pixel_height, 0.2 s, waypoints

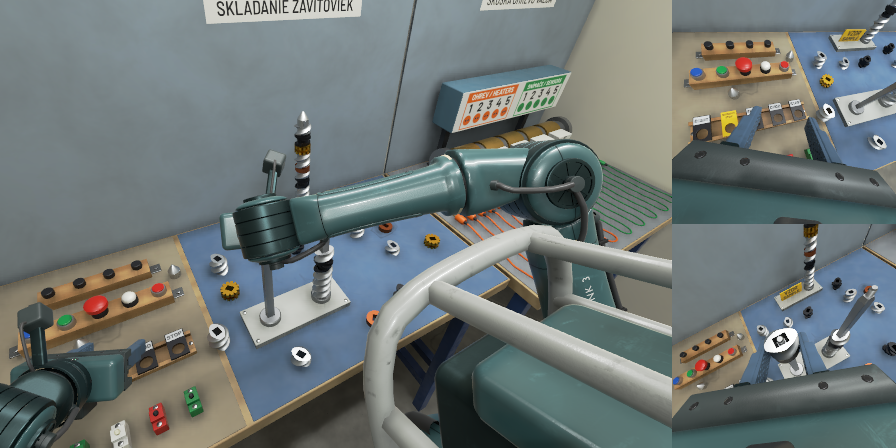R -90 388 441, -17 65 74, 97 0 23, 39. L -294 506 284, -9 66 75, 99 0 12, 62. Base. Camera 651, 5 64 76, 100 -7 0

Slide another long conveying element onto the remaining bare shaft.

R266267166500499499490 L112349145501501499500 B500501500
